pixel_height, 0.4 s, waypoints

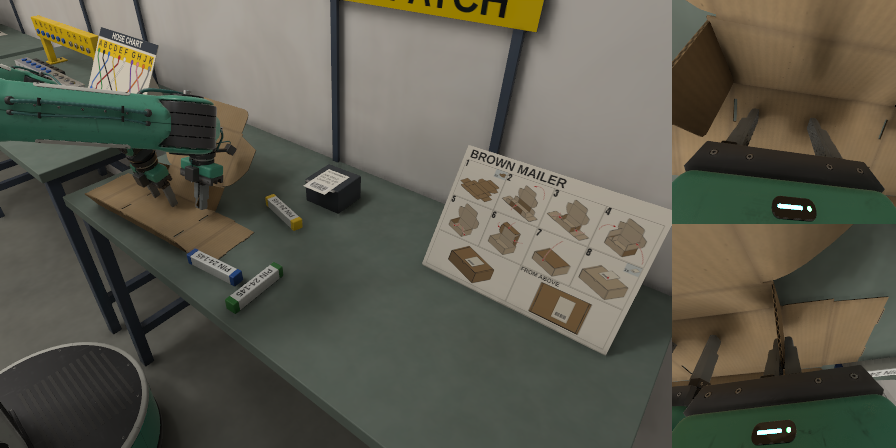R -373 708 1058, -14 97 -20, 85 1 -53, 4. L -508 742 1146, 12 98 16, 80 0 -60, 72. Base. Camera 758, -1 59 81, 100 1 0

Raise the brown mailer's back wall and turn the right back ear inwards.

R200209036512499491501 L164199006499500499499 B500500500
